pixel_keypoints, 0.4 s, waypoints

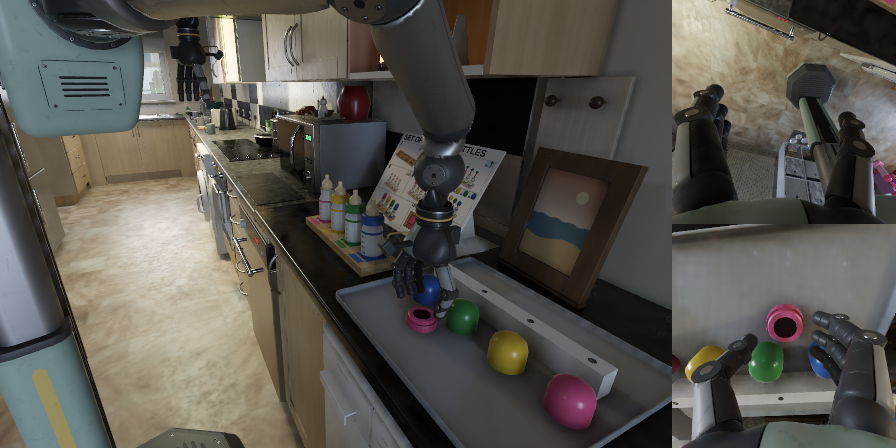R 159 134 631, -1 93 36, -41 -33 85, 62, tips 0 -41 145, 23 39 146, 0 40 146, -23 39 146. L -410 -375 1036, 0 93 37, 63 29 -72, 126, tips 0 76 145, 23 -74 147, 0 -74 147, -23 -74 147. Base. Camera 1331, 0 -93 -37

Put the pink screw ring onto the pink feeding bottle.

R590547525598651528571617519t500500500i500500500m500500500r500500500 L355242500 B500500500
